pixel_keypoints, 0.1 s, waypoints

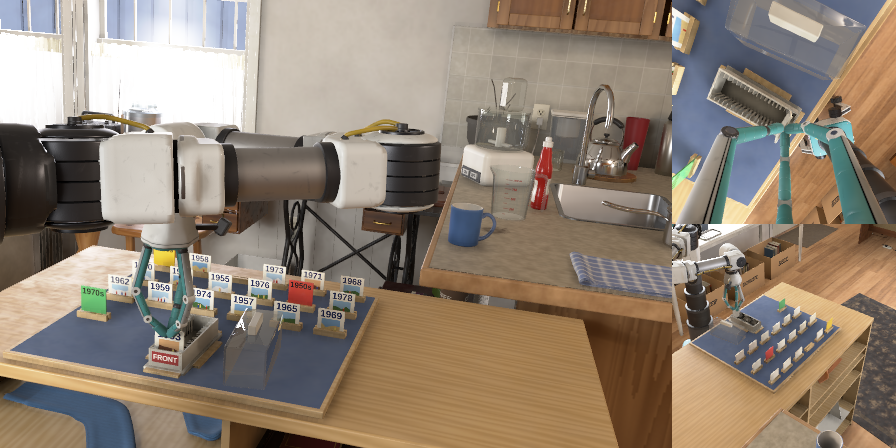R -265 167 1130, -8 95 29, -22 27 -94, 0, tips 0 -7 199, 4 4 199, -4 4 199. Base. Camera 561, 8 -96 -27

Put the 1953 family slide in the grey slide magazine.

R334550500t500499500i500500501m500500501
